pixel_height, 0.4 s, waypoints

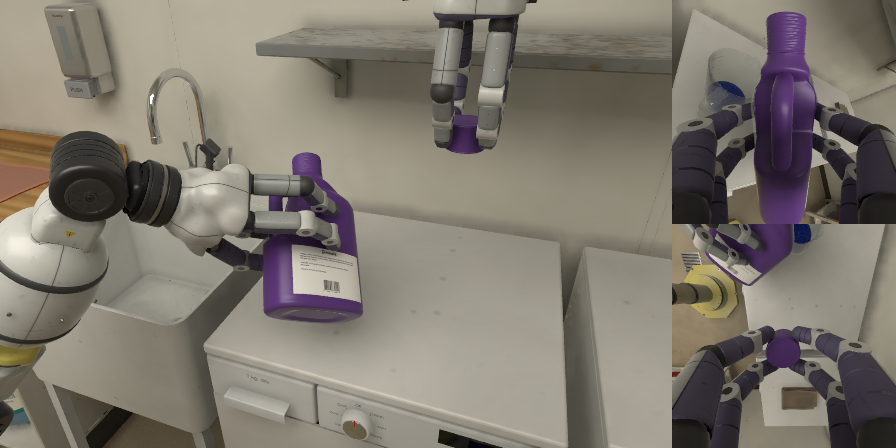R 185 220 670, 0 100 0, 36 0 93, 27, tips 31 -27 234, 29 26 234, -29 19 233, -29 -20 233. L -58 403 682, 74 52 43, 68 -62 -41, 76, tips 30 52 234, 29 -49 234, -29 -52 234, -29 54 234. Camera 597, -1 49 87, 100 2 0

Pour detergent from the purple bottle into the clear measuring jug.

R468126378500500500485t496523490i507463482m508481492r508521491 L305240186528501501485t500467491i500547485m500549485r500455487
